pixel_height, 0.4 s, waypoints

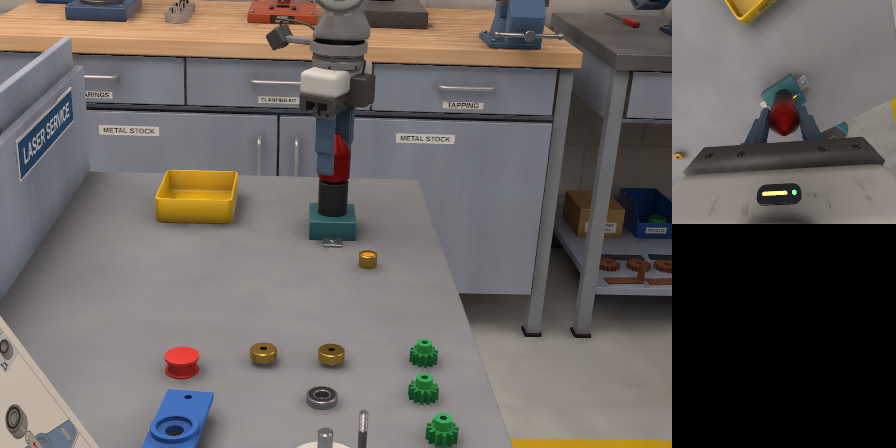R 11 356 1126, 0 100 0, 44 0 90, 39. Camera 453, 1 37 93, 100 -4 0

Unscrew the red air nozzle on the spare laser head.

R334159096500507499515
